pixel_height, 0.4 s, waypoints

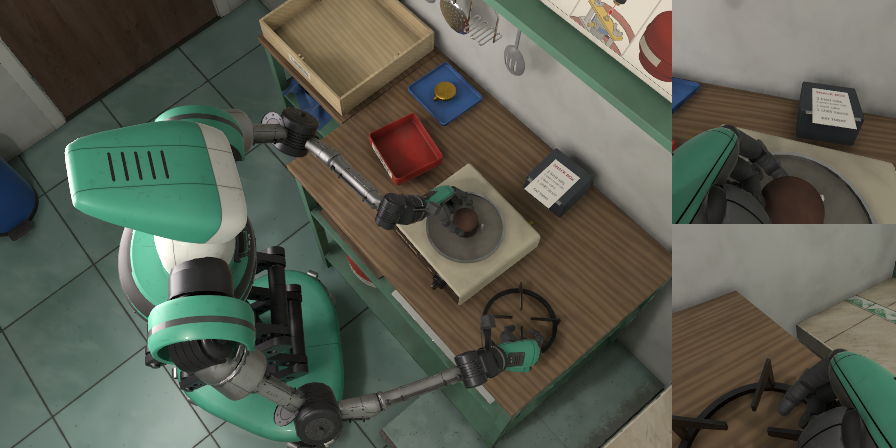R 254 1617 459, 15 74 66, 98 0 -22, 18, tips 15 24 124, 15 70 125, 6 43 74, -10 40 66, -21 39 59. L 139 1543 713, 61 75 -27, -41 0 -91, 34, tips 14 -11 124, 15 -78 125, 6 -44 65, -9 -40 58, -21 -39 53. Base. Camera 1671, -10 90 42, 99 11 0

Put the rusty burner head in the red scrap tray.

R521330054500500500499t500500500i501499500m500500500r499500501l500500500 L452192145500495500485t503475496i503525494m500500498r499499499l500499499 B500500500
